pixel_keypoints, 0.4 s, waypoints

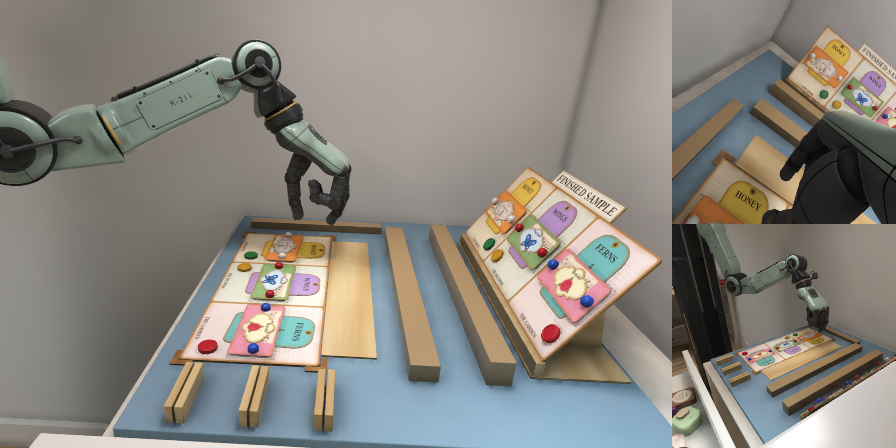R -37 -19 800, -15 92 37, 99 15 3, 23, tips 19 27 149, 20 86 150, 8 52 90, -13 49 80. Camera 378, 4 -93 -37

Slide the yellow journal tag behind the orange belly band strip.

R462316413444426419474430417t500494500i500505500m500500500r500500500
